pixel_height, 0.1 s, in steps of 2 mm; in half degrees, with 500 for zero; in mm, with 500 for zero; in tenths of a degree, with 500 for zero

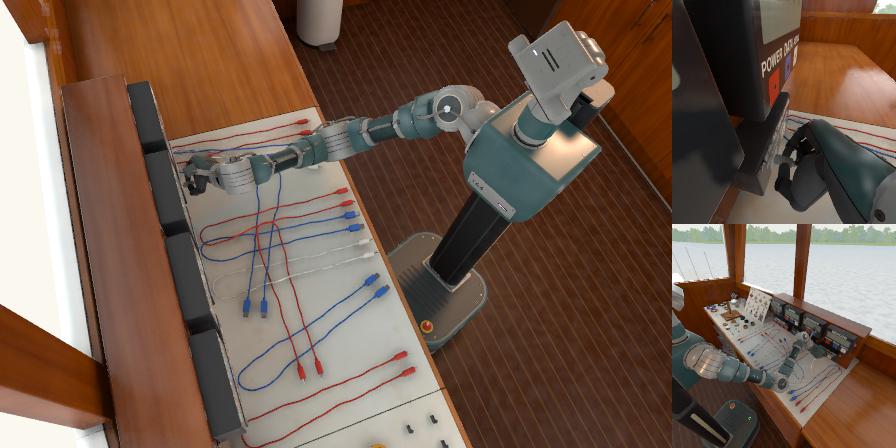R -291 1103 665, -53 83 -17, -30 1 95, 0, tips 16 36 105, 18 59 109, 6 45 63, -10 43 57, -22 42 51. Base. Camera 1985, 7 89 46, 100 -8 0

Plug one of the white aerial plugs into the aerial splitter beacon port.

R186186441500500501499t506528478i508470473m500500499r500500499l500500499 B500500500
